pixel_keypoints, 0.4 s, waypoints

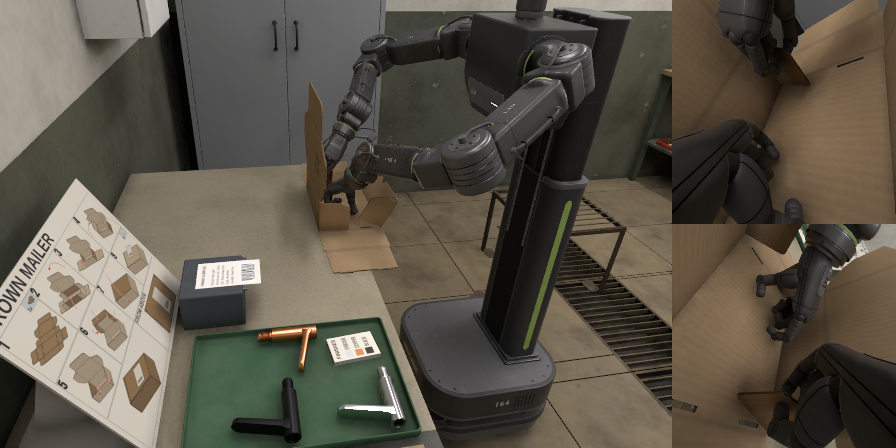R -32 -135 1319, -43 72 54, -24 49 -84, 0, tips 14 30 90, 16 42 91, 6 38 53, -8 35 47, -18 35 43. L 10 -32 1237, -2 86 51, 82 30 -48, 28, tips 12 -12 90, 13 -69 91, 5 -37 62, -8 -34 56, -17 -33 50. Base. Camera 1398, 2 -86 -51

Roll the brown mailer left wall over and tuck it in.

R504378504487428504485433504t503518489i503486489m500500500r500500500l500500500 L503378470516451464490440477t502520513i501478512m500500500r500500500l500499499 B500500500
